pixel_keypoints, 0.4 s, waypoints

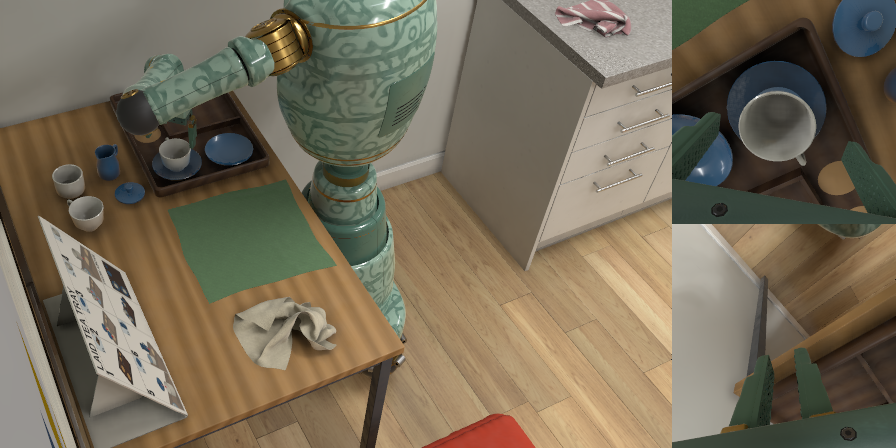R -163 -443 2333, -32 65 69, 4 73 -68, 20. L -423 -221 2114, -7 68 73, -96 -24 12, 108. Base. Camera 2301, 6 -68 -73

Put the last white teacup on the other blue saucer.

R454213500 L299339475278402464331394481
